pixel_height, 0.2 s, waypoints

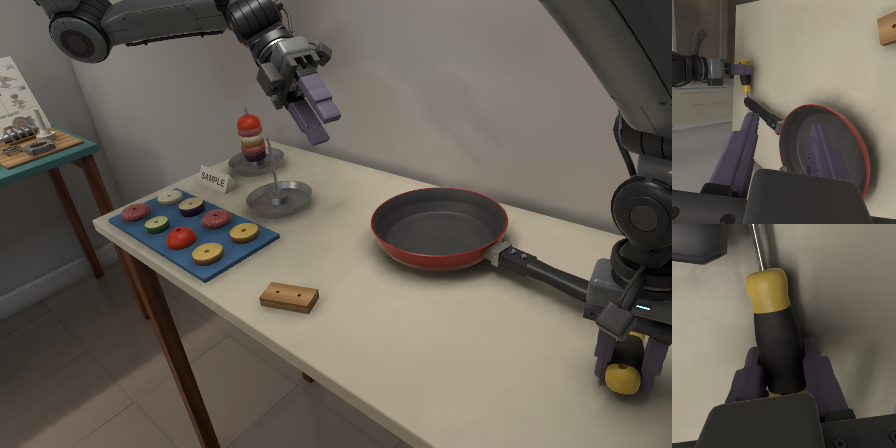R 267 452 394, 0 100 0, 83 0 -55, 32. L -47 240 689, 44 64 -63, -41 77 49, 42. Base. Camera 475, -6 51 86, 99 12 0

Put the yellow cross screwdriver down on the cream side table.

R609367017500500500468 L322124235 B500500500
